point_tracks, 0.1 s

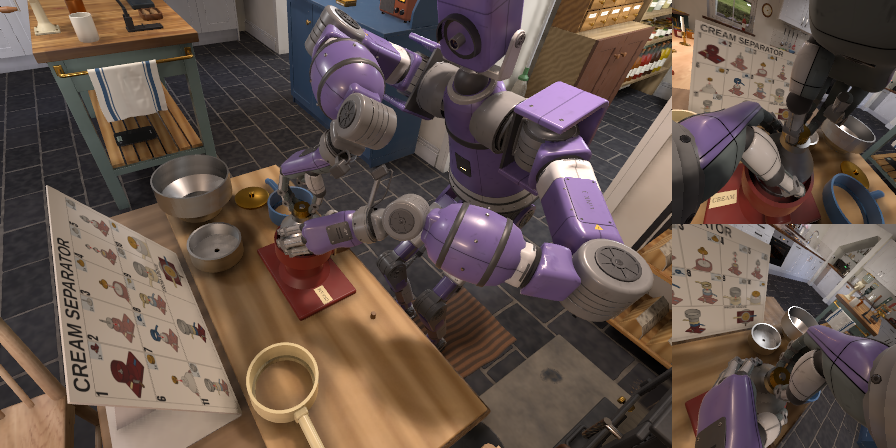R -64 -35 694, -4 73 68, -90 -33 29, 23, tips 12 28 124, 24 65 125, 6 65 125, -10 41 57. L -63 5 727, -45 -2 89, 84 -34 42, 83, tips 15 3 125, 22 -94 126, 4 -96 125, -12 -92 122. Base. Camera 667, 4 -73 -69
0: (300.0, 150.4, 0.612)
1: (311.2, 208.4, 0.688)
2: (291.8, 201.3, 0.700)
3: (0.012, 0.028, 0.124)
4: (0.024, 0.065, 0.125)
5: (0.006, 0.065, 0.125)
6: (-0.010, 0.041, 0.057)
10: (329.5, 227.5, 0.620)
11: (325.3, 217.1, 0.748)
12: (280.0, 234.7, 0.705)
13: (0.015, 0.003, 0.125)
14: (0.022, -0.094, 0.126)
15: (0.004, -0.096, 0.125)
16: (-0.012, -0.092, 0.122)
base: (0.000, 0.000, 0.000)

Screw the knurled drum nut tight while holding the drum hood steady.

0: (299.8, 150.9, 0.611)
1: (306.1, 208.7, 0.686)
2: (296.6, 202.0, 0.700)
3: (0.018, 0.050, 0.117)
4: (0.022, 0.054, 0.122)
5: (0.005, 0.054, 0.121)
6: (-0.010, 0.042, 0.056)
10: (329.3, 228.1, 0.620)
11: (322.1, 218.6, 0.746)
12: (283.5, 233.9, 0.709)
13: (0.015, -0.016, 0.126)
14: (0.020, -0.086, 0.126)
15: (0.005, -0.090, 0.125)
16: (-0.012, -0.087, 0.121)
